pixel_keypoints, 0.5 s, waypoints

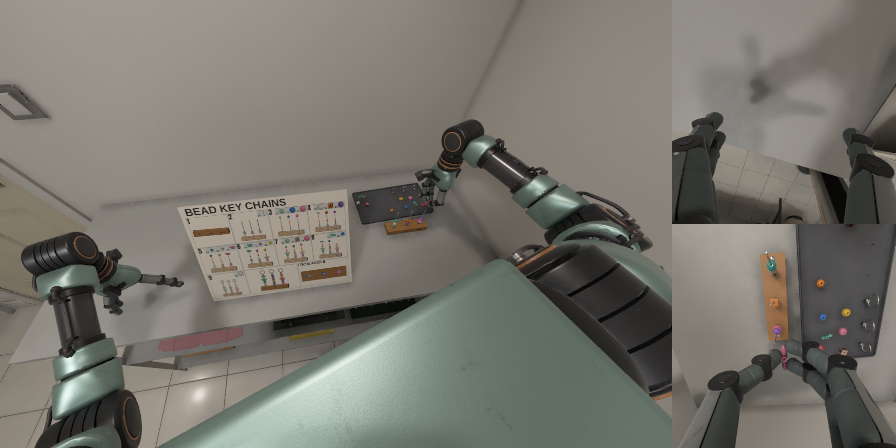R 309 -76 739, 0 58 81, -16 -80 57, 2, tips 0 -10 146, 12 9 147, -12 9 147. L -512 194 611, 0 58 81, 90 -36 26, 126, tips 0 75 145, 12 -74 147, -12 -74 147. Base. Camera 1486, 0 -58 -81

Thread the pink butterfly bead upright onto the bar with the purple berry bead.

R604431499591473503589469495t500505498i500496498m500496498 L277579500 B500500500
